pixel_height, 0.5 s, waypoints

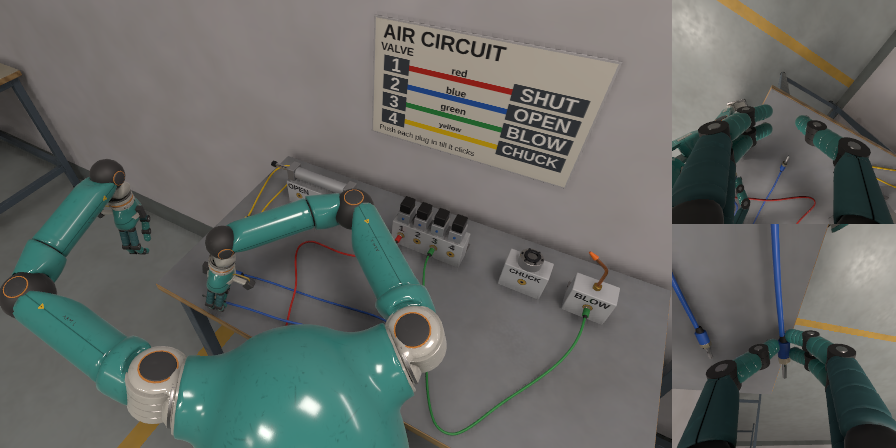R -331 950 647, -23 97 3, -25 -3 -97, 7, tips 0 -13 145, 12 9 147, -12 12 147. L -542 871 778, 0 100 1, 7 -1 100, 25, tips 0 21 146, 12 -20 147, -12 -20 147. Base. Camera 1015, -3 72 69, 100 4 0

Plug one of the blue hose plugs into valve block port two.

R279280091505561506493t500520490i500485492m500485493 L143242143500500500501t500500500i500500500m500500500 B500500500
